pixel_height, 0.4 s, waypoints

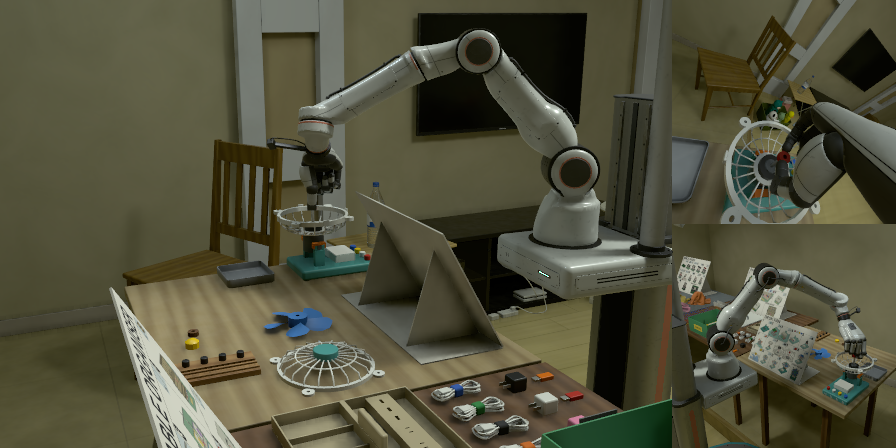R -69 452 1859, -1 100 5, 4 -5 100, 8, tips 24 45 154, 25 84 156, 9 63 92, -14 60 82, -31 58 74. Base. Camera 631, 0 26 97, 100 1 0

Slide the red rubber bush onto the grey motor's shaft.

R312208178500501499492t501504498i500497499m500499500r499500501l501499501 B500500500
